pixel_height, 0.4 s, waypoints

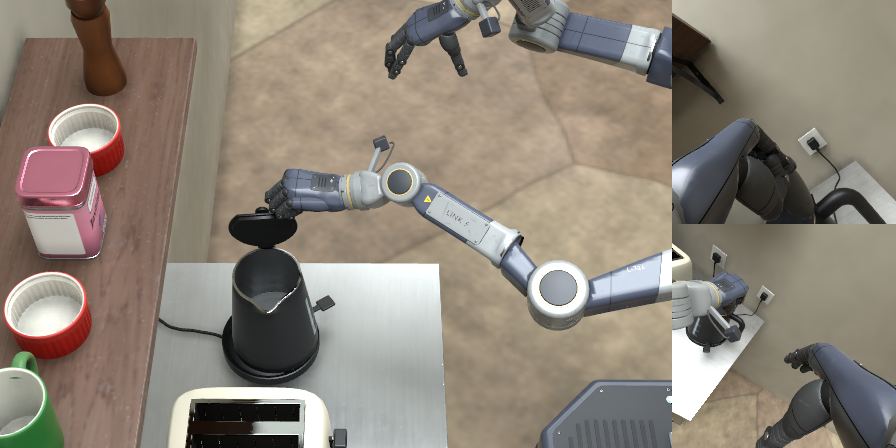R 128 1309 1398, 0 100 0, -100 0 2, 96, tips 15 -12 123, 21 106 124, 4 106 125, -13 107 122, -28 104 102. L -129 1458 1222, -60 80 6, 80 60 -8, 0, tips 21 -44 80, 18 -48 124, 6 -44 74, -10 -40 66, -22 -39 60. Camera 1760, -2 78 63, 100 2 0

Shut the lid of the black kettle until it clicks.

R426070451500500500500 L281227301t501500500i500499500m500500501r500500500l500500500
